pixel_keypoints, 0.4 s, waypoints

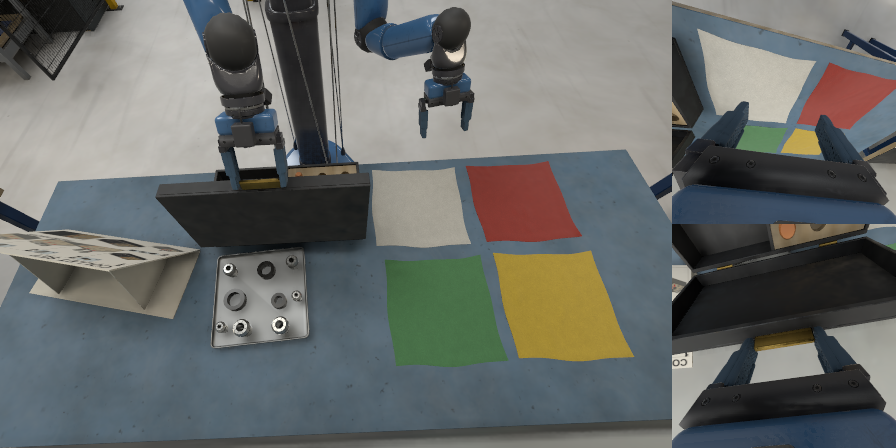R -144 -83 576, 5 84 54, 100 -5 -2, 80. L 279 -248 786, 18 71 69, 98 -16 -9, 94. Base. Camera 788, -4 -46 -89

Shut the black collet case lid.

R414307556401408538449404538 L609284500 B500500500
